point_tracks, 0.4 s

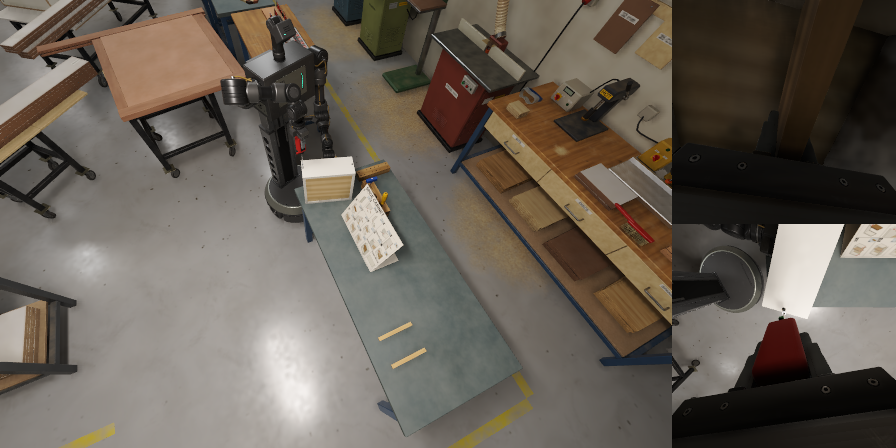R -186 -423 1466, -4 47 88, 60 71 -36, 42. L -20 -275 1781, 13 88 -46, 99 -10 9, 16. Base. Camera 1575, 4 -48 -88
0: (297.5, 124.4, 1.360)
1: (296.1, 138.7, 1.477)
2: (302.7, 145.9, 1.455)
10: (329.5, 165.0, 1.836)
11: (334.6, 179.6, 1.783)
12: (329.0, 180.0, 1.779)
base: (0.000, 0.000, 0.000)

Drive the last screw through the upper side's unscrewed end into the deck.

0: (297.7, 126.0, 1.368)
1: (296.8, 140.6, 1.484)
2: (302.3, 146.7, 1.465)
10: (329.5, 165.1, 1.836)
11: (333.5, 179.7, 1.782)
12: (330.4, 180.0, 1.780)
